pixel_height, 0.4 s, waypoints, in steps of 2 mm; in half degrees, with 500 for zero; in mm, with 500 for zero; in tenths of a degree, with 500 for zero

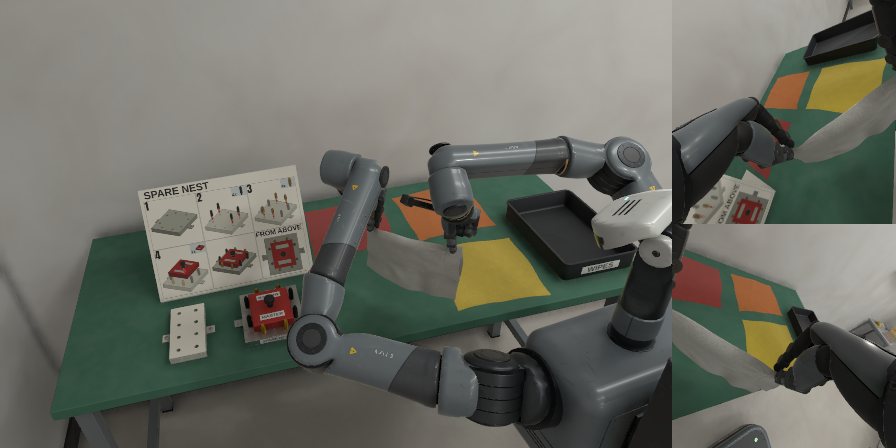R 219 713 916, 0 100 0, 50 0 87, 0, tips 15 38 124, 24 51 125, 6 45 65, -13 42 58. L 47 713 1010, 0 100 -1, -49 -1 -87, 0, tips 15 -37 124, 24 -51 125, 6 -44 66, -13 -42 58. Base. Camera 1778, -3 58 82, 100 6 0

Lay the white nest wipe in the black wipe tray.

R455244534499506500501t502507498i500493497m500499501r500500500 L375221534500506500500t502490497i499510497m500500500r500500500 B500500501
